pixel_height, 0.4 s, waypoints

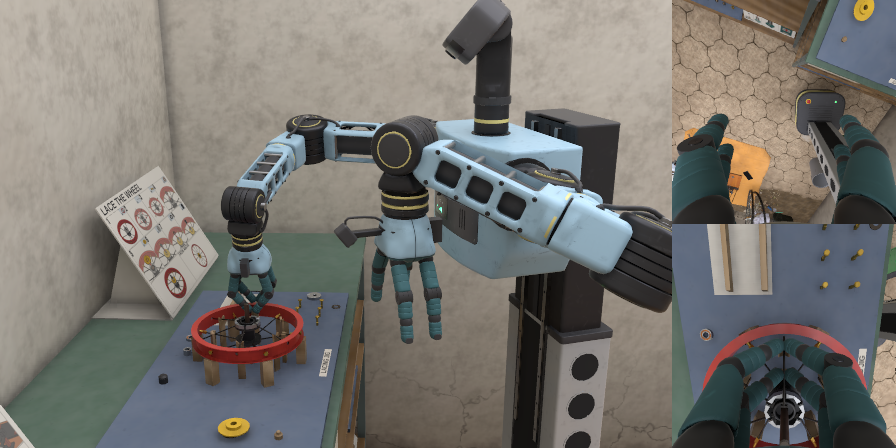R -178 575 1324, 1 98 19, 100 0 -9, 0, tips 19 -7 131, 19 7 131, -19 8 131, -19 -8 131. L 82 390 862, 0 100 0, -24 0 97, 112, tips 19 66 131, 19 -66 131, -19 -66 131, -19 66 131. Base. Camera 683, -1 30 95, 100 2 0

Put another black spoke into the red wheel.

R253305099t500501500i500498499m500497499r500502499 L403309293500500500500 B500500500
